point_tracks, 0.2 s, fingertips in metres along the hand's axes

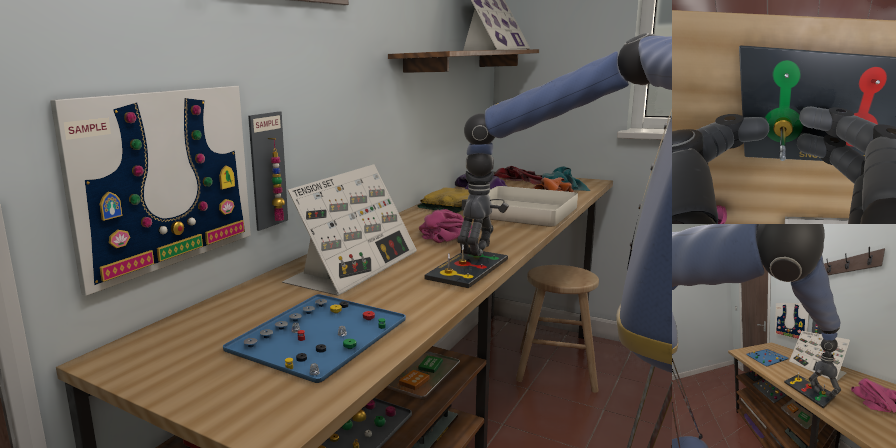R 415 82 1749, 4 96 26, -59 23 -77, 29, tips 0 -27 159, 15 25 160, -15 25 160. Camera 581, -4 -96 -26
0: (477.5, 211.2, 1.717)
1: (479.9, 248.7, 1.768)
2: (473.0, 253.2, 1.730)
3 thumb: (0.000, -0.027, 0.159)
4 index: (0.015, 0.025, 0.160)
5 middle: (-0.015, 0.025, 0.160)

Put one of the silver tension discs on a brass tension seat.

0: (477.6, 204.8, 1.713)
1: (480.0, 242.5, 1.763)
2: (473.1, 246.9, 1.725)
3 thumb: (0.000, -0.026, 0.159)
